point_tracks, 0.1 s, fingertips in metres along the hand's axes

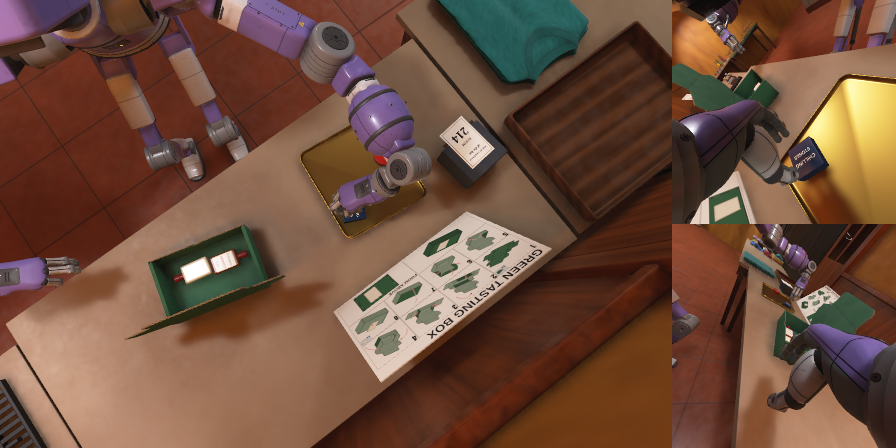R -612 102 1038, 17 12 98, 97 -21 -14, 58, tips 15 11 124, 24 83 126, 6 83 125, -10 40 66. L 45 -46 1118, 3 32 95, 98 -19 3, 50, tips 15 -14 124, 24 -79 125, 6 -79 126, -10 -40 66. Base. Camera 1179, 0 -15 -99
0: (11.8, 268.2, 0.920)
1: (42.2, 272.7, 1.043)
2: (73.3, 266.0, 1.032)
3 thumb: (0.015, 0.011, 0.124)
4 index: (0.024, 0.083, 0.126)
5 middle: (0.006, 0.083, 0.125)
6 ring: (-0.010, 0.040, 0.066)
10: (354.3, 183.6, 1.004)
11: (368.4, 200.7, 1.119)
12: (339.6, 206.3, 1.117)
13 thumb: (0.015, -0.014, 0.124)
14 index: (0.024, -0.079, 0.125)
15 middle: (0.006, -0.079, 0.126)
16 ring: (-0.010, -0.040, 0.066)
base: (0.000, 0.000, 0.000)

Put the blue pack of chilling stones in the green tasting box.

0: (11.9, 268.2, 0.920)
1: (42.2, 272.8, 1.043)
2: (73.4, 266.0, 1.032)
3 thumb: (0.015, 0.010, 0.124)
5 middle: (0.006, 0.084, 0.125)
10: (353.8, 183.8, 1.010)
11: (368.6, 200.5, 1.125)
12: (338.8, 206.5, 1.123)
13 thumb: (0.015, -0.012, 0.124)
14 index: (0.024, -0.082, 0.125)
15 middle: (0.006, -0.082, 0.125)
16 ring: (-0.010, -0.041, 0.065)
